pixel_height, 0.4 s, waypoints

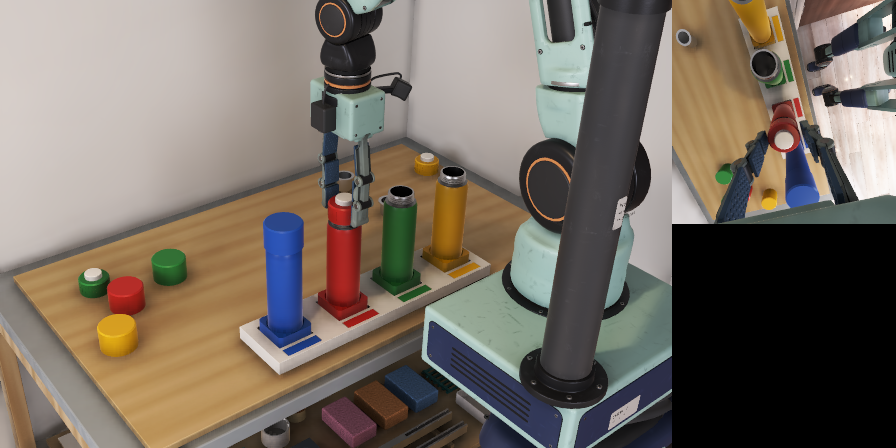R 22 645 1128, 0 100 0, 60 0 -80, 57. Base. Camera 864, 1 52 86, 100 -1 0

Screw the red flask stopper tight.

R344201220500398500500 B500500500
